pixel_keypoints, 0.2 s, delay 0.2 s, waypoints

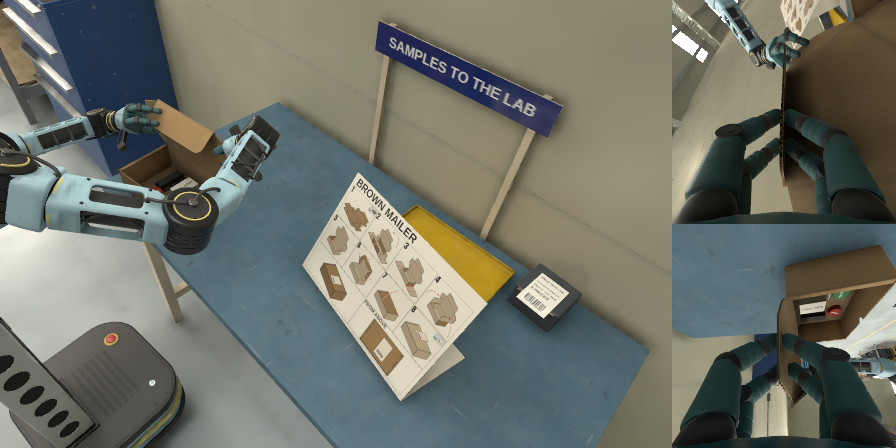R -284 -179 1189, -52 9 85, -75 43 -50, 0, tips 19 -9 130, 19 4 130, -19 10 130, -19 -4 129. L -491 -291 1242, 93 4 -36, 35 19 92, 0, tips 19 5 130, 19 -8 131, -19 -7 130, -19 6 130. Base. Camera 956, 6 -68 -73

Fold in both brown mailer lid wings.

R408382499396396499389400500t500512494i500481489m500478488r500518490 L282337478322342490317335491t500489495i500525485m500521488r500478487 B500500500
